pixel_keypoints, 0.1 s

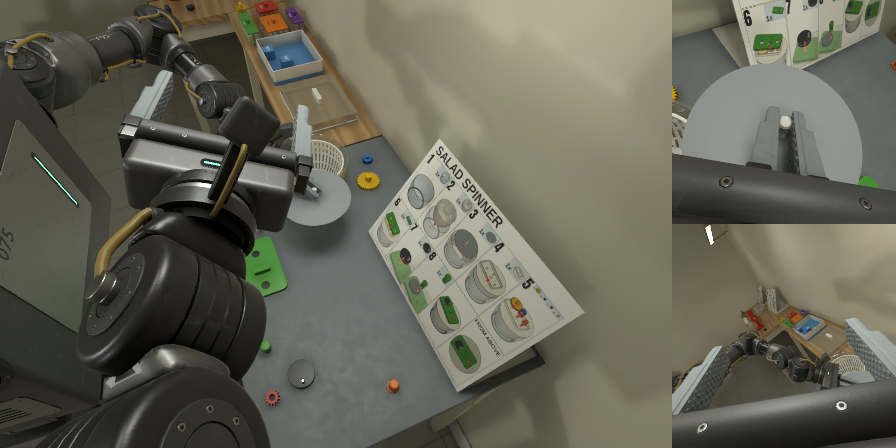R -91 -107 345, -2 -77 64, 96 17 24, 110. L -49 -75 872, 75 59 29, -38 75 -54, 11. Camera 818, -2 -59 -81

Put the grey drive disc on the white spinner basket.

R372466500 L427374526469424535471414529
